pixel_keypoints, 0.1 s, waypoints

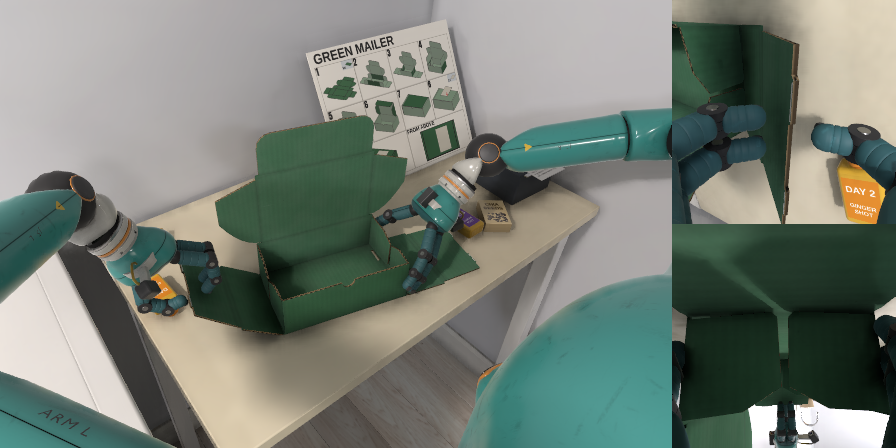R 93 55 855, -67 72 17, 44 58 -69, 126, tips 0 -78 144, 12 71 147, -12 76 146. L -200 101 721, 47 53 70, -79 60 7, 28, tips 0 26 130, 12 -19 131, -12 -19 131. Base. Camera 617, 2 -77 -64

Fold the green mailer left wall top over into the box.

R600472501532512498573586504t500505502i500500500m500493502 L303546505355616504374594505t500495500i500506500m500506500 B501500500
